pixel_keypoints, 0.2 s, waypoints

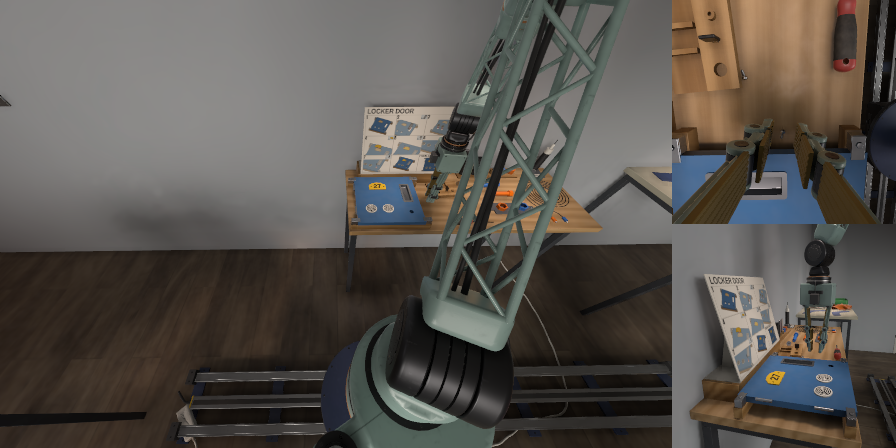R 421 -130 994, -1 64 77, -14 76 -63, 30. Base. Camera 774, 0 -64 -77

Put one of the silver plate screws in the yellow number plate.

R603424504593451503594463504 B500499500
